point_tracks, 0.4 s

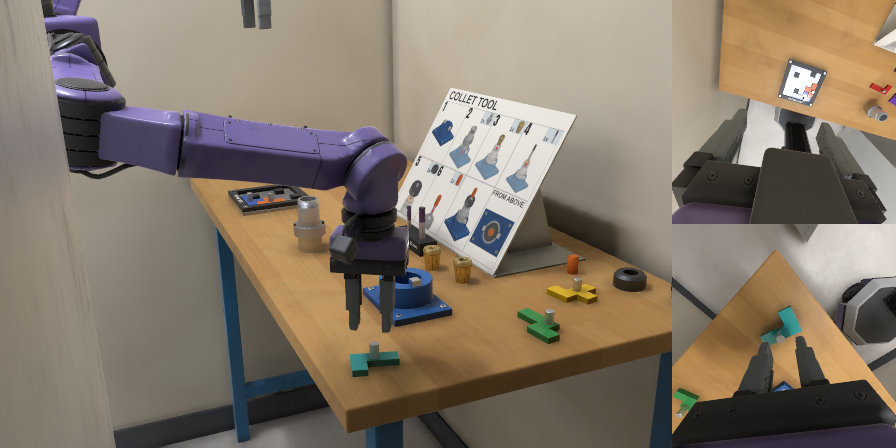R 46 125 909, 3 95 32, -98 -4 21, 32. L -186 -471 1617, 4 95 32, 45 27 -85, 94. Base. Camera 1333, -4 -95 -32
0: (368.6, 232.2, 0.870)
1: (389.4, 319.2, 0.903)
2: (350.7, 316.6, 0.914)
10: (251.7, -32.3, 1.578)
11: (264.6, 22.7, 1.568)
12: (247.7, 21.7, 1.665)
base: (0.000, 0.000, 0.000)

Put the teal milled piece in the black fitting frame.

0: (370.3, 237.8, 0.868)
1: (391.8, 324.8, 0.901)
2: (352.9, 322.5, 0.911)
10: (251.5, -32.3, 1.578)
11: (264.4, 22.7, 1.568)
12: (247.5, 21.7, 1.666)
